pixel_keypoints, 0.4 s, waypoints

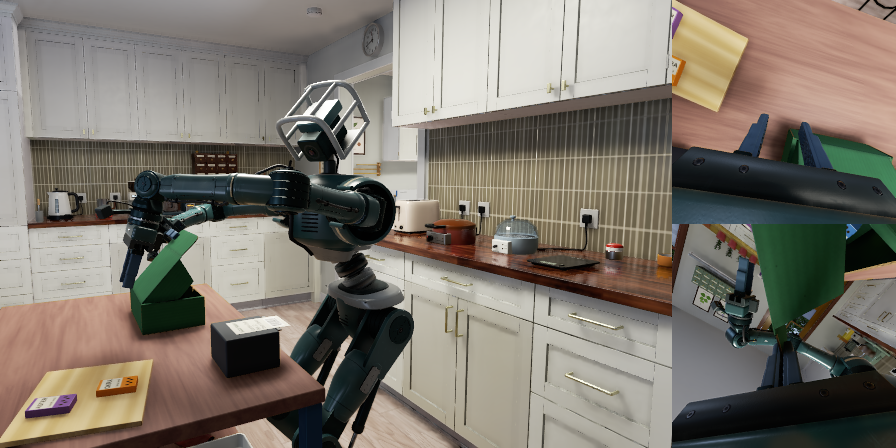R -430 36 1229, 51 9 -85, 59 68 43, 2. L -449 120 976, -26 97 -3, -51 -11 85, 43. Base. Camera 364, 0 -99 -11

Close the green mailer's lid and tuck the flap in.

R337516505344521507347527504 L299512596285577619292594579 B500500500
